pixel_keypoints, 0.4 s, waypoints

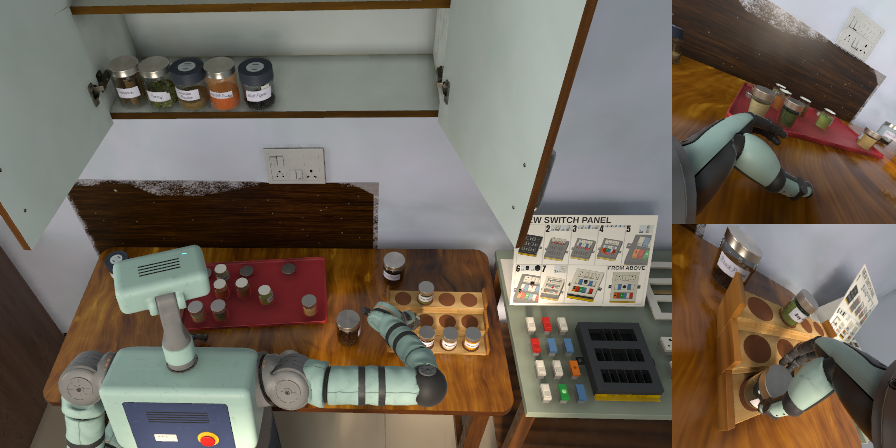R 204 321 1719, 4 69 73, 78 -48 41, 51, tips 13 7 105, 18 71 105, 3 71 106. L -399 380 1751, 93 6 37, 22 70 -68, 66, tips 13 0 105, 18 -79 106, 3 -78 105. Base. Camera 2267, -4 -69 -73

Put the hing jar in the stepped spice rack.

R569622499557669498576646500t500497500i500503500m500503500 L329685500370704498368665502i500500500m500500500 B500500500
